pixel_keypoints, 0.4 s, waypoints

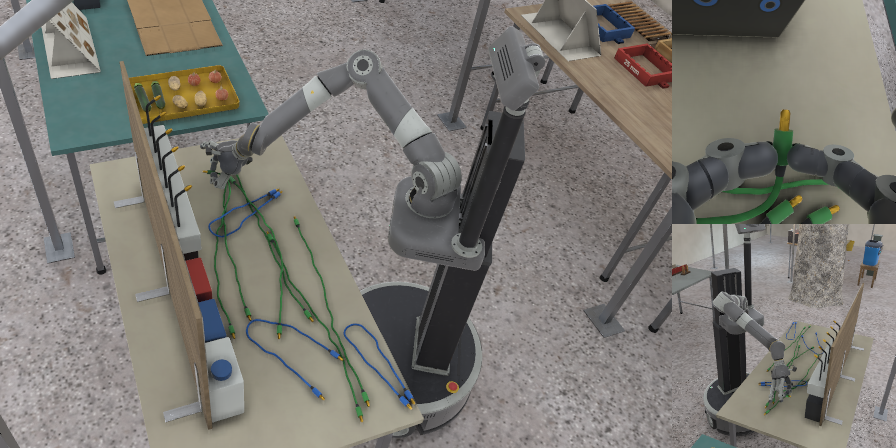R -420 -176 2278, -63 32 71, -7 -93 35, 6, tips 0 -17 158, 30 94 176, 0 13 161, -30 108 170. Base. Camera 2454, 9 -68 -73

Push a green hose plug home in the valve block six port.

R396399503375424500373417498t500518488m500469476r500500500
